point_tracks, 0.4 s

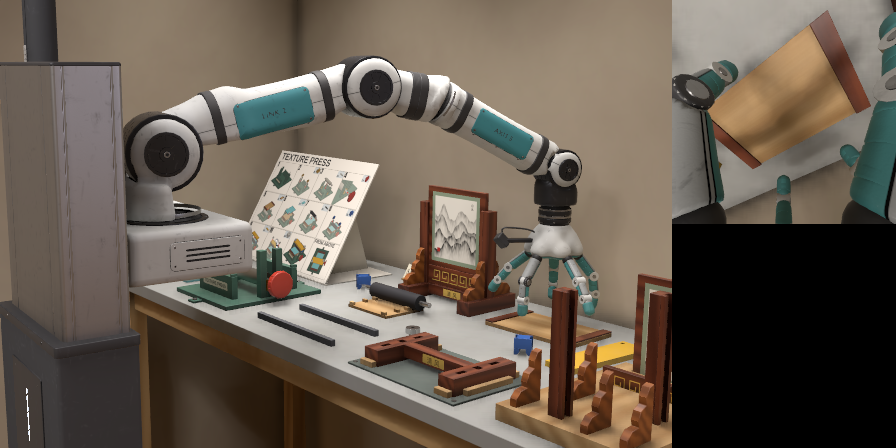R 401 145 1740, 0 99 17, 78 -10 62, 139, tips 0 -80 147, 111 -36 130, 45 61 146, -45 61 147, -111 -37 129. Base. Camera 494, 0 -99 -17
0: (552.7, 237.7, 1.720)
1: (522.2, 307.7, 1.691)
2: (576.4, 294.6, 1.789)
3: (0.000, -0.080, 0.147)
4: (0.111, -0.036, 0.130)
5: (0.045, 0.061, 0.146)
6: (-0.045, 0.061, 0.147)
7: (-0.111, -0.037, 0.129)
base: (0.000, 0.000, 0.000)

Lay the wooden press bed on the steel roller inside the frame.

0: (551.8, 255.8, 1.725)
1: (521.4, 325.9, 1.696)
2: (575.4, 311.8, 1.794)
4: (0.111, -0.036, 0.129)
7: (-0.111, -0.036, 0.130)
